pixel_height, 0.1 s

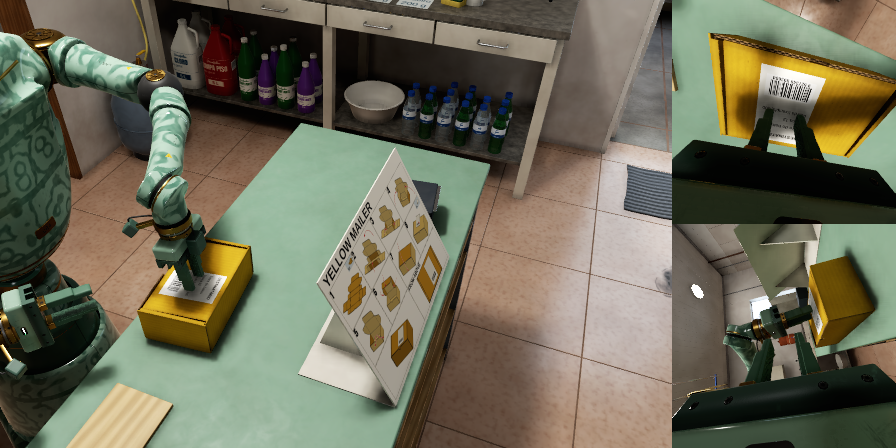R -429 787 714, 87 0 49, 0 100 0, 30. L -273 848 829, 12 99 -4, 27 0 96, 30. Base. Camera 950, 1 65 76, 100 -1 0

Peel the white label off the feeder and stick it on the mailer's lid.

R086298164500500500500 L179272110500500500500 B500500500
